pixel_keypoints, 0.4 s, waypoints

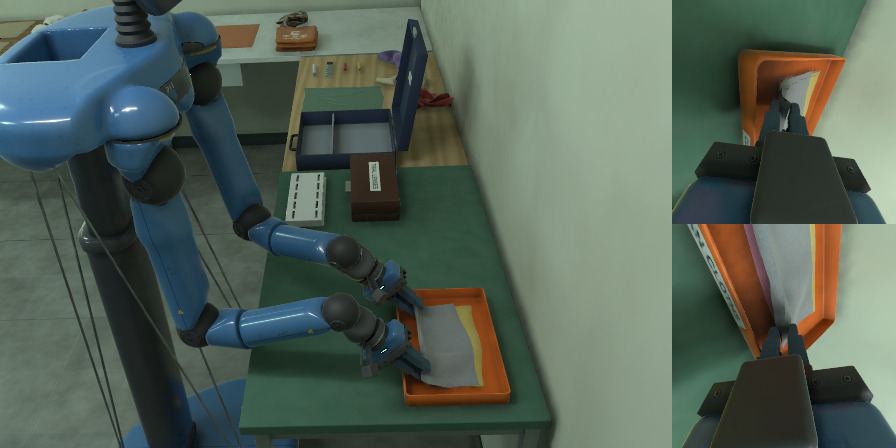R 175 298 1381, 74 57 36, 67 -60 -44, 15. L 182 189 1541, 74 57 36, 67 -60 -43, 15. Base. Camera 1070, -5 -83 -56

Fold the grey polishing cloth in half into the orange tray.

R524632465559687468572673469 L523538475565578479554590478 B500500500
